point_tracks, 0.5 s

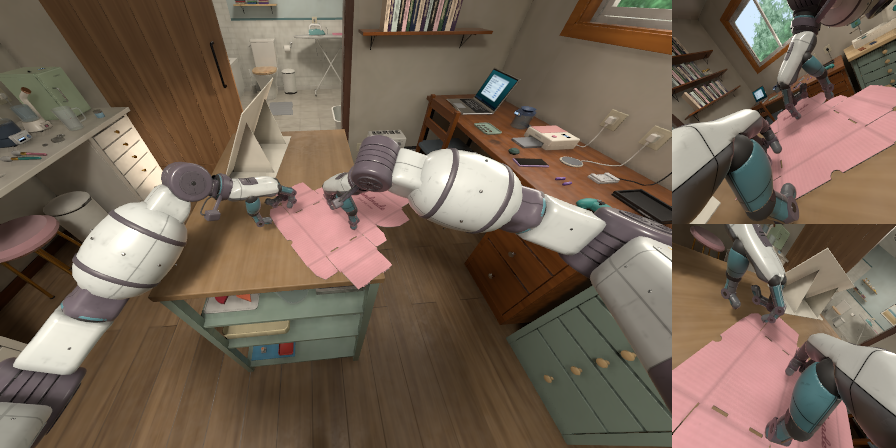R 18 -29 661, 12 63 77, -59 -57 57, 55, tips 22 6 153, 21 109 155, 8 55 93. L -169 -31 675, 24 54 80, -77 61 -19, 35, tips 23 -20 140, 23 -96 141, 9 -54 93. Base. Head -6 46. Camera 523, 0 -69 -72
0: (336.4, 181.6, 0.569)
1: (349.1, 220.3, 0.640)
2: (333.7, 206.3, 0.683)
3: (0.022, 0.006, 0.153)
4: (0.021, 0.109, 0.155)
5: (0.008, 0.055, 0.093)
10: (258.4, 185.6, 0.579)
11: (271.4, 218.1, 0.670)
12: (286.3, 207.1, 0.681)
13: (0.023, -0.020, 0.140)
14: (0.023, -0.096, 0.141)
15: (0.009, -0.054, 0.093)
base: (0.000, 0.000, 0.000)
head: (-0.105, 0.803)

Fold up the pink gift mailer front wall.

0: (336.6, 185.5, 0.576)
1: (349.1, 223.4, 0.647)
2: (333.9, 209.4, 0.689)
10: (259.8, 188.6, 0.585)
11: (272.5, 220.4, 0.677)
12: (287.2, 209.4, 0.687)
15: (0.008, -0.054, 0.093)
head: (-0.107, 0.803)
